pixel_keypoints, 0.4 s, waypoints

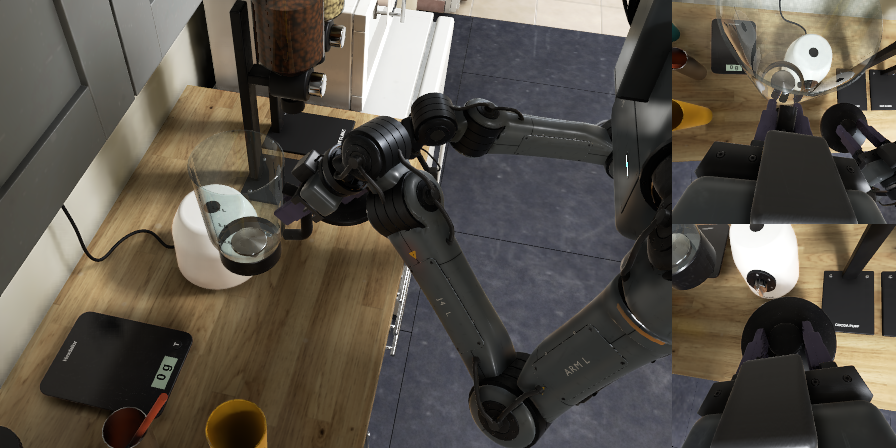R 14 -73 1236, -71 48 52, -2 -75 66, 51. L -67 -24 1012, -57 33 76, 40 -69 60, 22. Camera 1066, 1 -66 -76

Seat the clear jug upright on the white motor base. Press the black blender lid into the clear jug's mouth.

R555345464504421467503384463 L454375533420410528412421542
